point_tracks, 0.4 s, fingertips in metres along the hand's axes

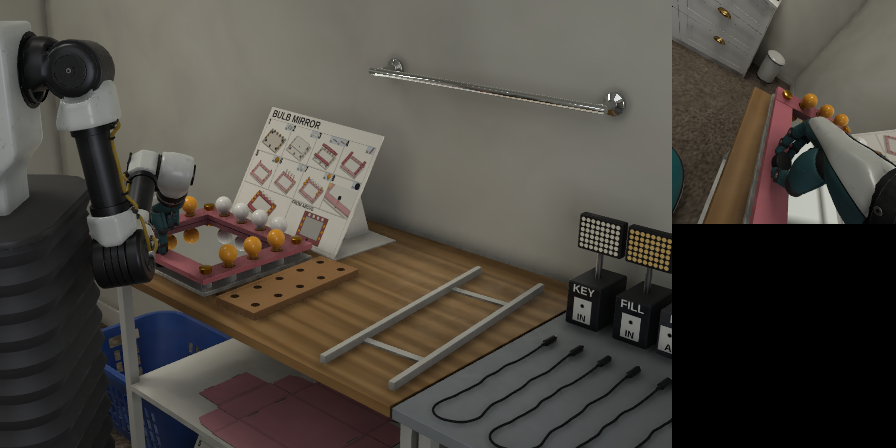R -387 49 2019, 1 94 34, -48 -30 83, 18, tips 16 29 124, 24 61 125, 2 63 124, -10 43 56, -22 42 51. Base. Camera 779, -1 -94 -34
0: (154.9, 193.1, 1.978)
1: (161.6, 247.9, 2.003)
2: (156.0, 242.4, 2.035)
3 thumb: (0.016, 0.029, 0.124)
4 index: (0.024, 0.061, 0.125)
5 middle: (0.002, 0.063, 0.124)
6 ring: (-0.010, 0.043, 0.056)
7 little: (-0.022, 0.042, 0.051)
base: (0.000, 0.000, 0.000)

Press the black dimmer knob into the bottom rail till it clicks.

0: (155.5, 196.6, 1.981)
1: (161.0, 250.3, 2.011)
2: (157.5, 246.9, 2.031)
3 thumb: (0.020, 0.066, 0.107)
4 index: (0.020, 0.042, 0.118)
5 middle: (0.005, 0.045, 0.116)
6 ring: (-0.010, 0.044, 0.055)
7 little: (-0.022, 0.042, 0.050)
